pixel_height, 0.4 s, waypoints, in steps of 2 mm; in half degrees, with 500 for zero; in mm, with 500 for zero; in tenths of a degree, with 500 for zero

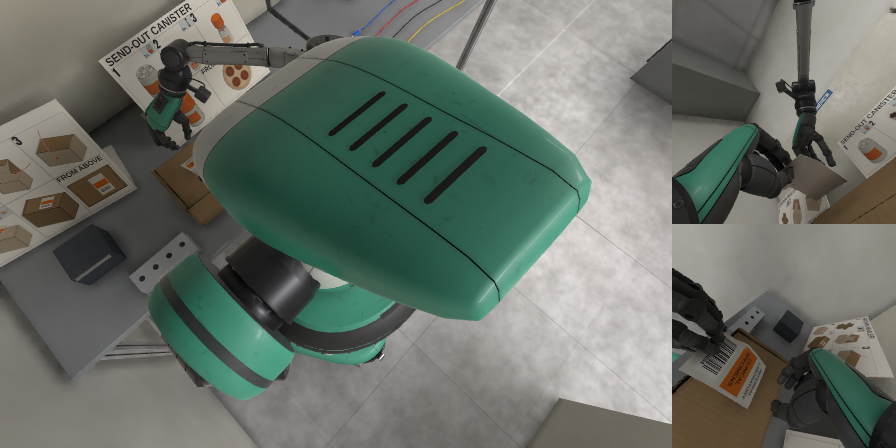R -388 786 500, 3 100 -3, -71 0 -70, 23, tips 15 28 125, 21 66 126, 4 66 125, -13 67 121, -28 69 109. L -298 768 419, -88 22 43, 13 97 -22, 0, tips 15 -39 123, 21 -51 125, 4 -52 124, -13 -47 122, -28 -49 109. Base. Camera 1846, 2 94 33, 100 -2 0

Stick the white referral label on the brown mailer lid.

R179138531500500500501t500500500i500500500m500500499r500500500l500500500 L207162539501500499500t500494498i500505498m500501499r500500500l500499500 B501499500
